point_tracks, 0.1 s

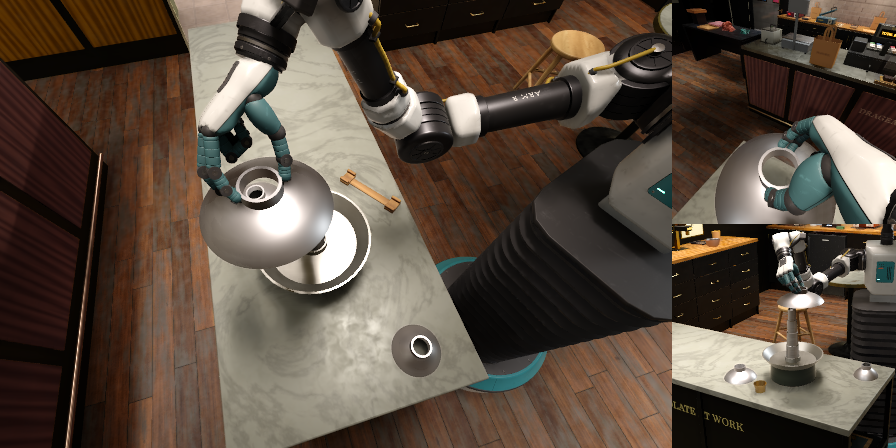R -100 -55 396, 23 82 52, -90 39 -21, 53, tips 15 13 125, 24 80 125, 7 81 125, -10 43 56, -22 42 51. Base. Camera 1537, -1 -49 -87
0: (216.7, 80.6, 0.334)
1: (283.6, 170.3, 0.404)
2: (229.6, 190.7, 0.388)
3: (0.015, 0.013, 0.125)
4: (0.024, 0.080, 0.125)
5: (0.007, 0.081, 0.125)
6: (-0.010, 0.043, 0.056)
7: (-0.022, 0.042, 0.051)
base: (0.000, 0.000, 0.000)

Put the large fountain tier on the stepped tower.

0: (238.3, 40.9, 0.349)
1: (295.8, 134.3, 0.418)
2: (256.0, 150.2, 0.405)
3: (0.015, 0.024, 0.123)
4: (0.024, 0.074, 0.125)
5: (0.007, 0.075, 0.124)
7: (-0.021, 0.041, 0.051)
